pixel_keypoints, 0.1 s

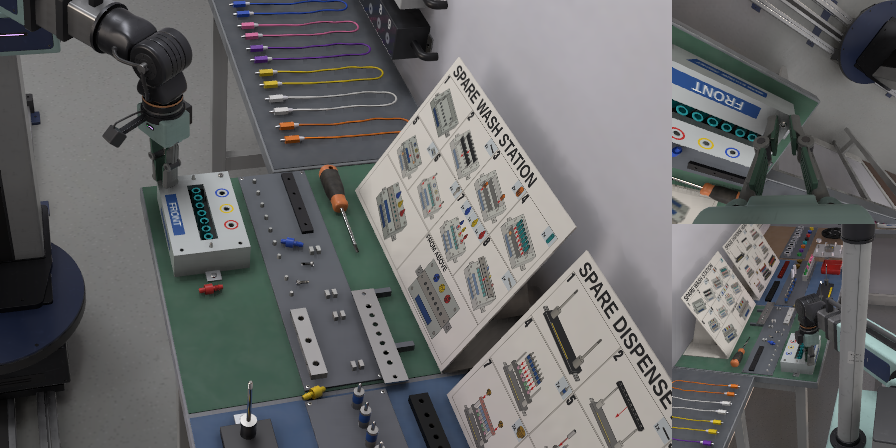R -282 -82 1681, -9 75 66, -71 -51 48, 14. Base. Camera 1137, 9 -74 -66

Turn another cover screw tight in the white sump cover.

R328336500340427504320422496 B500500500
